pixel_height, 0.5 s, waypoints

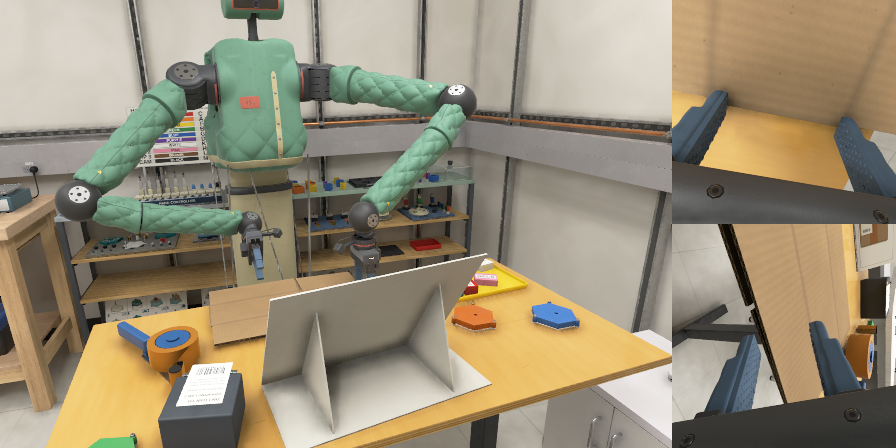R -251 525 1219, 28 47 -84, 15 -88 -45, 40. L 66 550 1149, 0 100 0, -30 0 95, 85. Base. Camera 570, -1 30 95, 100 3 0

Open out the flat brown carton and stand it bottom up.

R261277032497500499496 L364286013500500500501 B500500500
